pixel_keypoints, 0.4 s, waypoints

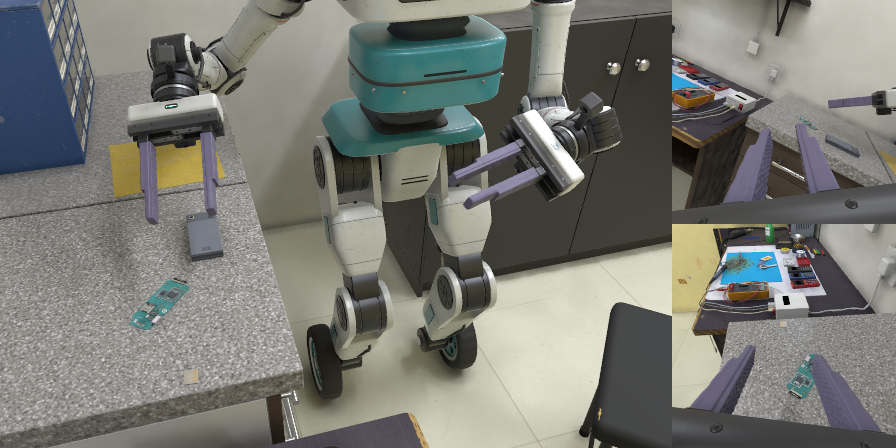R -212 -20 817, 14 92 -37, -99 15 0, 70. L 184 -50 844, -86 38 -33, -48 -83 30, 30. Camera 581, -1 -81 -59

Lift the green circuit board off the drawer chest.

R346404452363538477304528504 L652453500581469486592518508
